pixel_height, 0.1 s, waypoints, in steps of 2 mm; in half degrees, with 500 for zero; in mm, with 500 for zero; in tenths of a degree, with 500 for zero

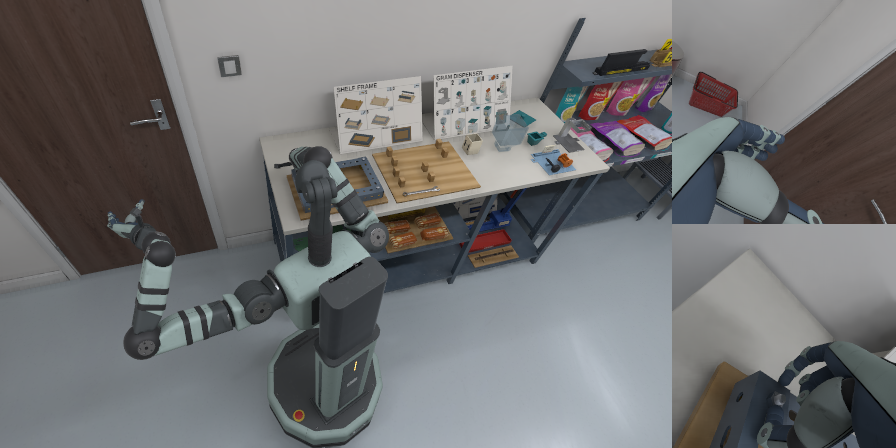R -113 1199 1277, 0 100 5, 0 -5 100, 11, tips 13 24 90, 17 58 94, 6 36 54, -8 34 49. L -568 899 777, -24 5 97, 91 -34 24, 81, tips 13 10 103, 18 -89 104, 3 -89 105, -11 -90 102. Base. Camera 2081, 3 77 64, 100 -4 0

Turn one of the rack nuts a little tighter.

R297171440501500501489t503503498i498491495m500500499r500501499 L125208591500501500500 B500500500
